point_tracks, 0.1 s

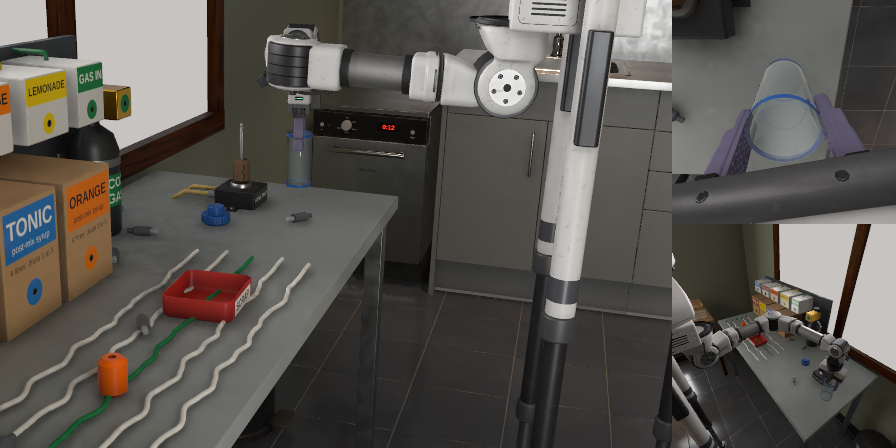R -80 -180 1966, -3 95 30, 2 -30 95, 55. Base. Camera 547, 4 -95 -30
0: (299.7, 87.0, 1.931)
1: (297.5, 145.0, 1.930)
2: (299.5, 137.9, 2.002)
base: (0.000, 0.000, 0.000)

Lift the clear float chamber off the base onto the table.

0: (299.6, 96.0, 1.936)
1: (297.4, 153.6, 1.939)
2: (299.2, 146.7, 2.005)
